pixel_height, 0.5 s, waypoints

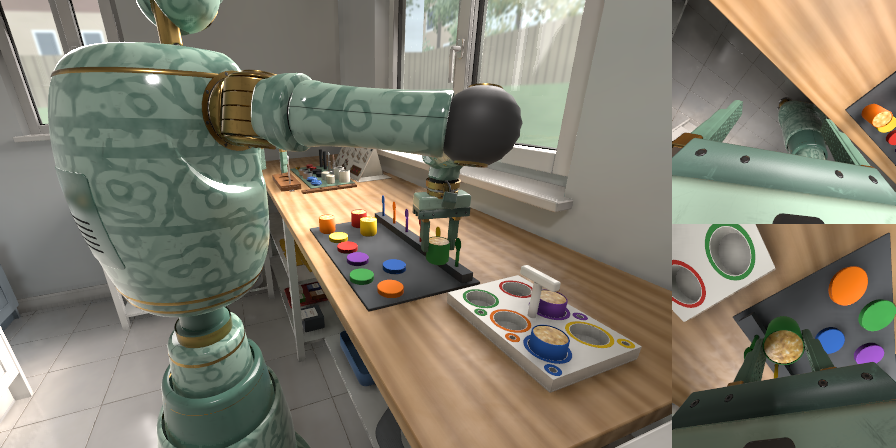R 217 325 687, 0 100 1, -100 0 -9, 49. L -236 232 1192, 0 100 0, 75 0 -66, 110. Base. Camera 419, -2 36 93, 100 4 0

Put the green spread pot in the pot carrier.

R477264095499501500498 L272167187500500500500 B500500500
